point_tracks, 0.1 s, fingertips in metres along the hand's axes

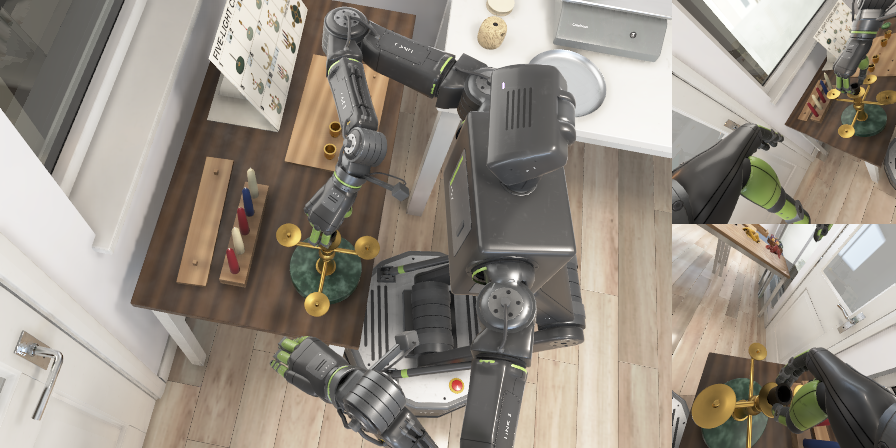R -11 19 1323, -6 41 91, -62 70 -36, 26, tips 12 26 124, 23 65 125, 6 69 126, -10 42 56, -22 41 51. L -29 237 1043, -5 40 91, 76 61 -23, 96, tips 15 12 123, 21 -106 124, 4 -106 125, -13 -107 122, -28 -104 102. Base. Camera 1448, 5 -41 -91
0: (333.1, 207.2, 1.214)
1: (336.7, 224.6, 1.331)
2: (322.7, 240.3, 1.315)
3 thumb: (0.012, 0.026, 0.124)
4 index: (0.023, 0.065, 0.125)
5 middle: (0.006, 0.069, 0.126)
6 ring: (-0.010, 0.042, 0.056)
7 little: (-0.022, 0.041, 0.051)
10: (319.4, 352.1, 0.934)
11: (344.6, 392.3, 1.030)
12: (291.0, 345.0, 1.056)
13 thumb: (0.015, 0.012, 0.123)
14 index: (0.021, -0.106, 0.124)
15 middle: (0.004, -0.106, 0.125)
16 ring: (-0.013, -0.107, 0.122)
17 little: (-0.028, -0.104, 0.102)
base: (0.000, 0.000, 0.000)

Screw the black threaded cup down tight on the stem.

0: (333.0, 205.9, 1.210)
1: (339.8, 220.0, 1.330)
2: (320.1, 242.2, 1.308)
3 thumb: (0.014, 0.016, 0.124)
4 index: (0.023, 0.077, 0.125)
5 middle: (0.006, 0.077, 0.125)
6 ring: (-0.010, 0.040, 0.059)
7 little: (-0.022, 0.040, 0.054)
10: (319.6, 351.6, 0.934)
11: (344.7, 391.8, 1.030)
12: (291.2, 344.6, 1.056)
